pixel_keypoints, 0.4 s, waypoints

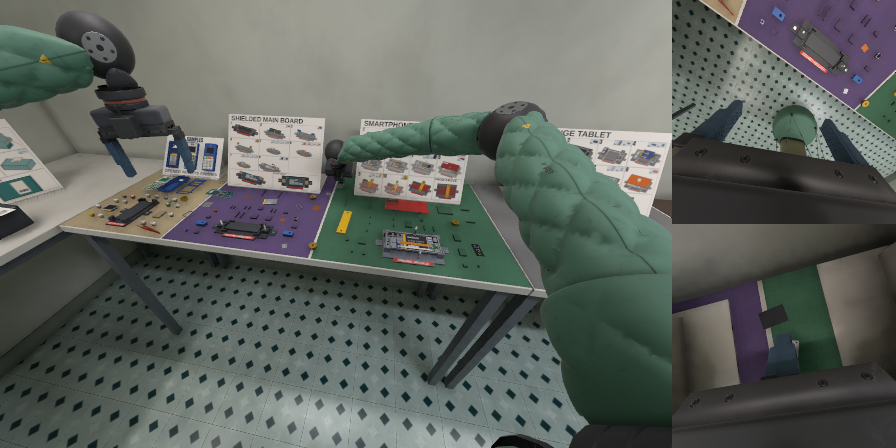R 22 -195 1006, 10 31 95, 98 11 -14, 0. L -385 -121 491, 0 79 61, 98 -10 14, 110. Base. Camera 487, 0 -79 -62

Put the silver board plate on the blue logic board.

R502414503501436503507436501 L294326500 B500500500
